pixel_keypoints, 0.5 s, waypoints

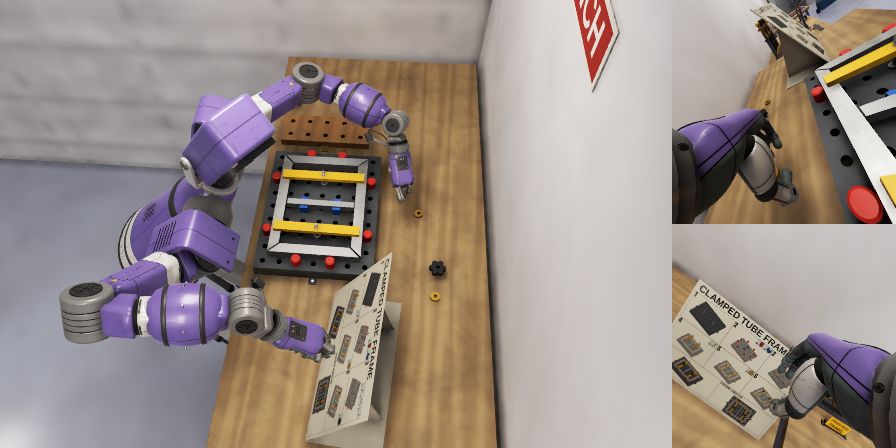R -59 269 1278, 2 57 82, 100 7 -7, 40, tips 15 19 124, 24 75 126, 7 75 126, -10 41 66. L 185 -93 1822, 3 58 81, -21 -79 57, 21, tips 16 -22 106, 17 -72 107, 6 -43 73, -10 -40 66. Base. Camera 1529, -2 -57 -82

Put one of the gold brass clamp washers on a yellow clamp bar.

R468651500456684500487687500t500500500m500500500r500500500 L584440516577468516585485515t500502500i500498501m500500501r500500501
